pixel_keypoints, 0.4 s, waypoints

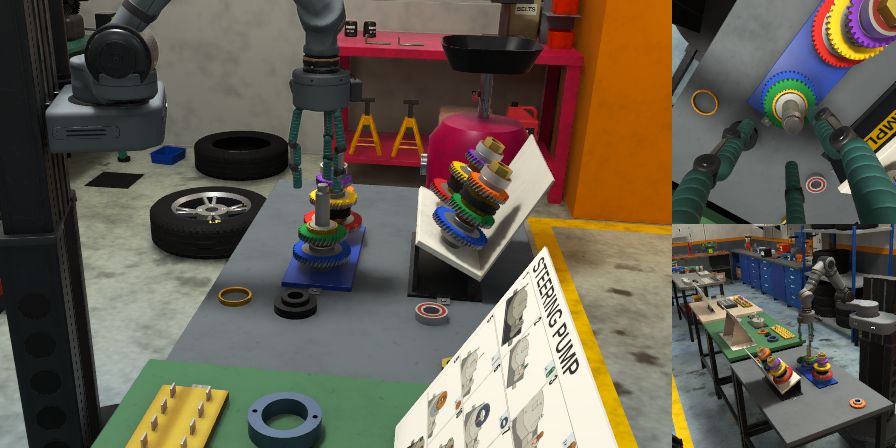R -28 -81 1330, -1 93 38, 28 -36 89, 69. Base. Camera 583, 2 -93 -38

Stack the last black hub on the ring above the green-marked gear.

R474336454466448455481427454 B500500500
